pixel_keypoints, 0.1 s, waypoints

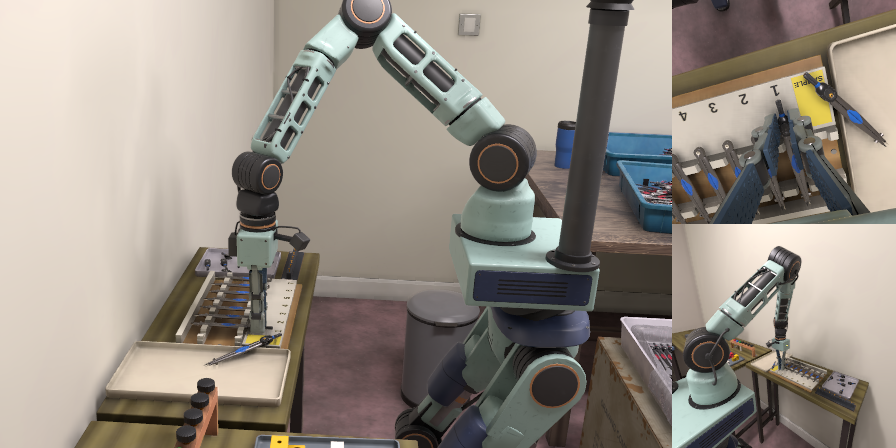R -143 176 1399, -3 94 33, -6 33 -94, 13. Base. Camera 1471, 4 -94 -33

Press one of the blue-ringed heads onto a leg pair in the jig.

R418552500419638496417644504
